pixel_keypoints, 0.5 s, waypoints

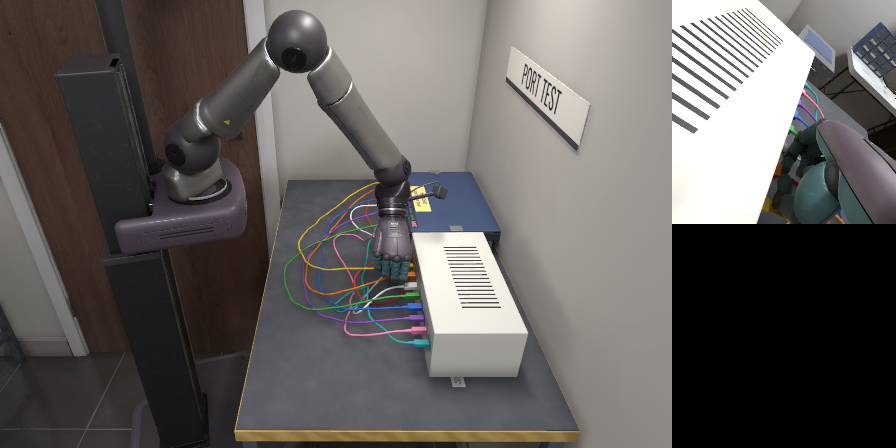R 134 121 1061, 1 86 51, -3 51 -86, 0, tips 16 37 106, 20 52 109, 6 44 70, -10 41 62, -22 40 56. Base. Camera 710, -1 -85 -52

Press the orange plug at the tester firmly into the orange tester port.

R563511500559578500560586500t502500499i500502499m500500503r500500502l501500501 B501500500
